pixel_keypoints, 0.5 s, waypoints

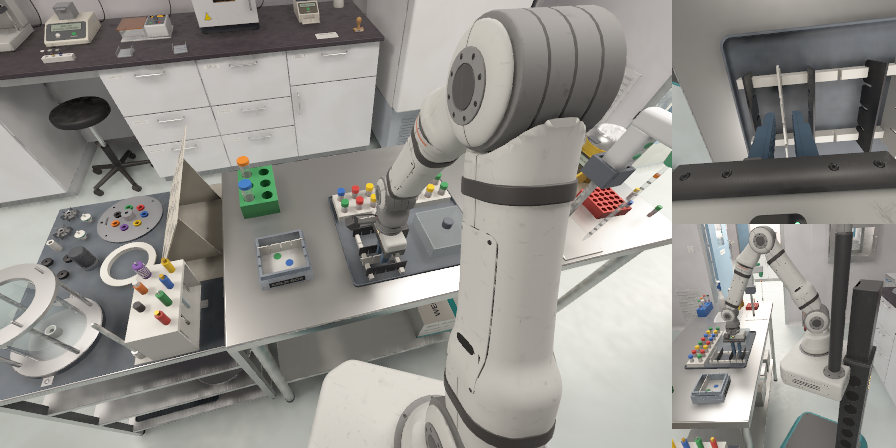R 120 78 783, 0 63 78, -22 -76 61, 18. Base. Head 13 51. Camera 700, 0 -63 -78

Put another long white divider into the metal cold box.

R552502504547550511544540496 B500500500
